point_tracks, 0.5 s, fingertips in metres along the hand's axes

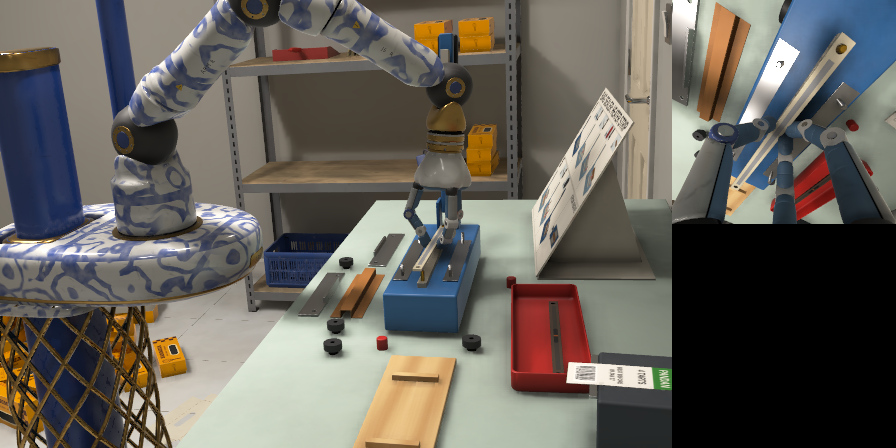R 169 27 1327, -4 97 22, 97 9 -23, 9, tips 0 -18 146, 6 7 144, -7 6 144. Base. Camera 1367, -7 -96 -28
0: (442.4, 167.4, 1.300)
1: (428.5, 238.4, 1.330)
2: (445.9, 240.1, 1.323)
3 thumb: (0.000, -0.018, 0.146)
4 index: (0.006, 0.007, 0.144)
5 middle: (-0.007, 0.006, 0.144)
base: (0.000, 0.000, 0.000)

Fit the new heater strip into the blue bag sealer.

0: (443.4, 168.1, 1.300)
1: (432.1, 239.4, 1.329)
2: (444.2, 240.6, 1.325)
3 thumb: (0.000, -0.005, 0.140)
4 index: (0.003, -0.002, 0.140)
5 middle: (-0.003, -0.001, 0.140)
